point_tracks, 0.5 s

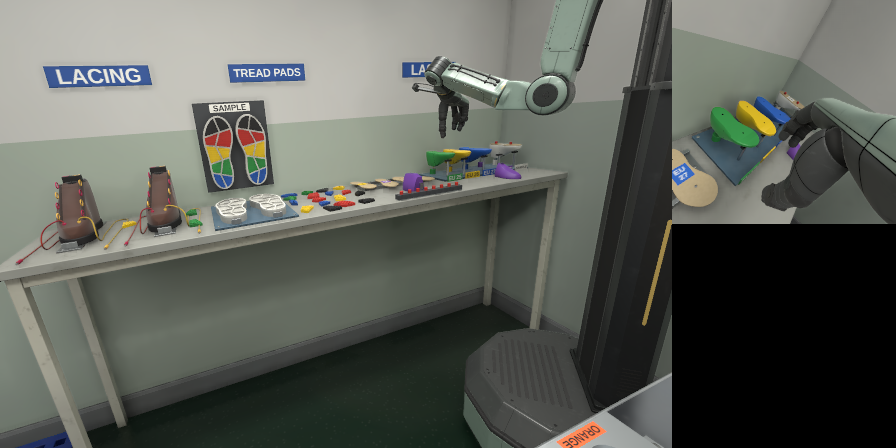R 439 -363 1281, 13 84 52, 73 -43 52, 74, tips 20 10 149, 31 102 150, 8 103 150, -14 48 79. Base. Camera 1111, -7 -95 -31
0: (451.1, 96.2, 1.218)
1: (442.4, 132.2, 1.257)
2: (455.9, 125.2, 1.306)
3: (0.020, 0.010, 0.149)
4: (0.031, 0.102, 0.150)
5: (0.008, 0.103, 0.150)
6: (-0.014, 0.048, 0.079)
base: (0.000, 0.000, 0.000)

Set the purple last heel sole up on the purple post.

0: (450.4, 111.1, 1.234)
1: (441.9, 146.3, 1.273)
2: (455.3, 138.9, 1.322)
3: (0.019, 0.009, 0.148)
4: (0.031, 0.103, 0.150)
6: (-0.014, 0.049, 0.079)
